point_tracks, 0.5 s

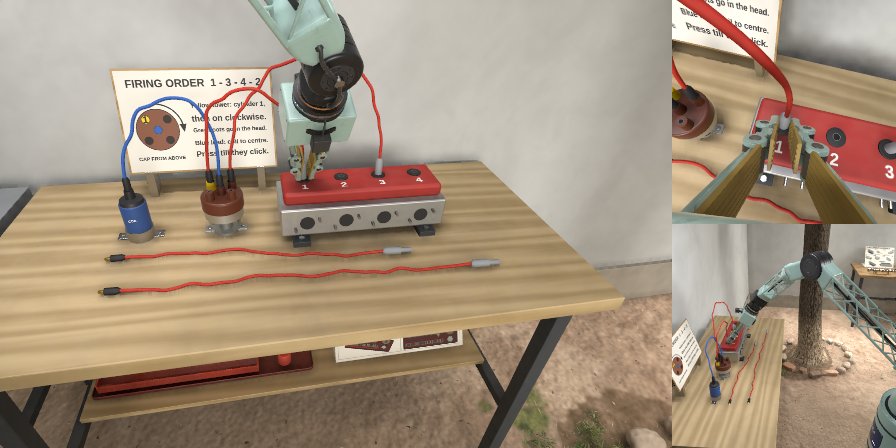R -70 -122 883, -17 36 92, 96 -14 24, 16. Base. Camera 569, 3 -82 -58
0: (309.7, 138.0, 0.773)
1: (295.6, 168.9, 0.879)
2: (311.4, 167.1, 0.888)
base: (0.000, 0.000, 0.000)

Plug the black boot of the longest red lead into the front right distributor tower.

0: (309.2, 137.1, 0.773)
1: (292.8, 168.0, 0.878)
2: (313.1, 165.8, 0.889)
